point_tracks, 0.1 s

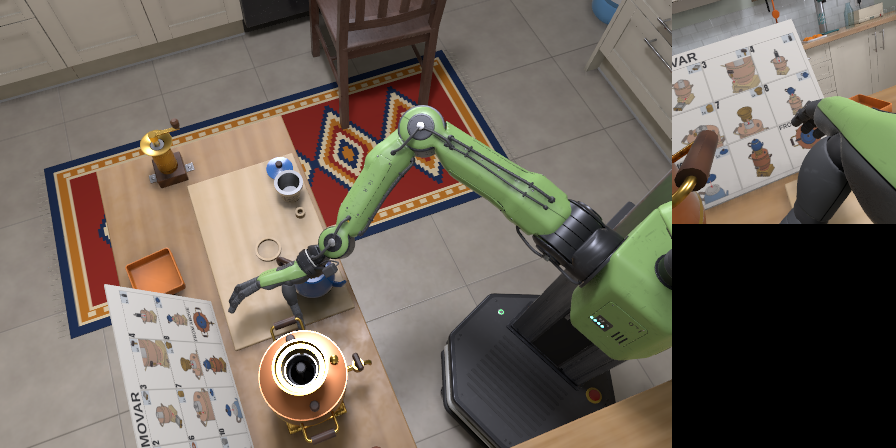R -147 201 1170, -24 95 21, -97 -24 -3, 96, tips 15 -28 114, 21 121 114, 4 122 116, -13 122 112. Camera 1249, -1 -45 -89
0: (277.9, 265.5, 1.145)
1: (291.9, 325.1, 1.172)
2: (238.4, 312.0, 1.168)
3: (0.015, -0.028, 0.114)
4: (0.021, 0.121, 0.114)
5: (0.004, 0.122, 0.116)
6: (-0.013, 0.122, 0.112)

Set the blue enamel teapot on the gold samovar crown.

0: (285.8, 265.9, 1.148)
1: (293.4, 326.9, 1.171)
2: (242.0, 307.8, 1.173)
4: (0.021, 0.121, 0.115)
